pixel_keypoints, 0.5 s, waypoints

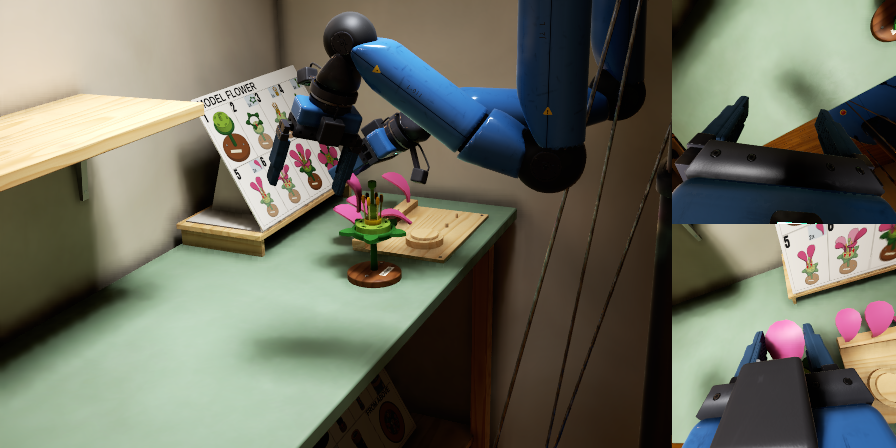R 16 -98 1663, -73 48 48, 45 -19 87, 53. L -44 -66 1335, -29 86 42, 92 13 36, 94. Base. Camera 665, -4 -94 -34

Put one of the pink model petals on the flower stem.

R557376501501429503516422498 L492324500 B500500500
